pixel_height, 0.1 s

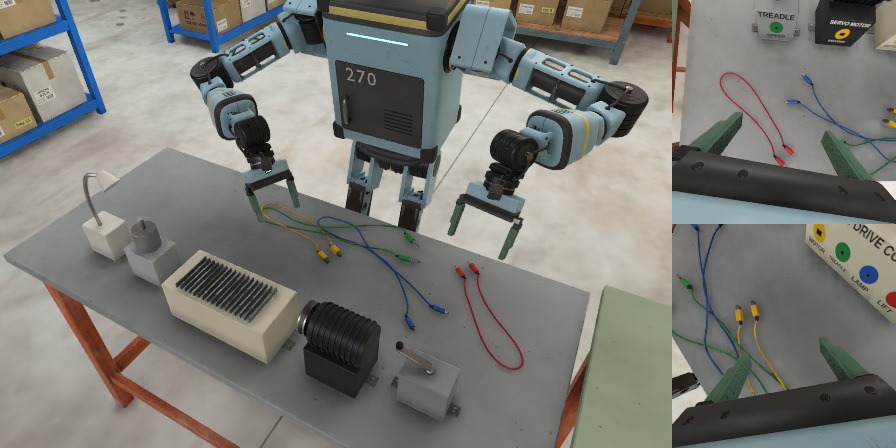R -160 797 972, 27 87 -41, -84 1 -54, 94. L 295 724 768, -26 91 -33, -77 1 64, 110. Base. Camera 911, -1 66 75, 100 1 0

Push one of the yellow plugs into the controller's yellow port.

R284214108507500504460 L476241187500500500500 B500500500
